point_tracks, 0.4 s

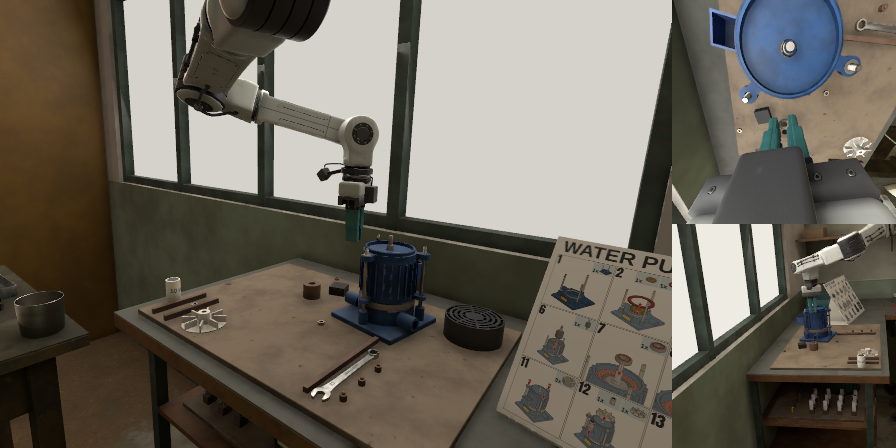R 41 25 855, -4 98 20, -38 17 -91, 13. Base. Camera 378, 4 -98 -20
0: (355.4, 181.2, 0.831)
1: (355.3, 232.7, 0.871)
2: (350.4, 235.6, 0.840)
base: (0.000, 0.000, 0.000)

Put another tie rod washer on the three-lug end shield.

0: (394.1, 161.9, 0.784)
1: (391.4, 217.7, 0.817)
2: (389.1, 219.2, 0.799)
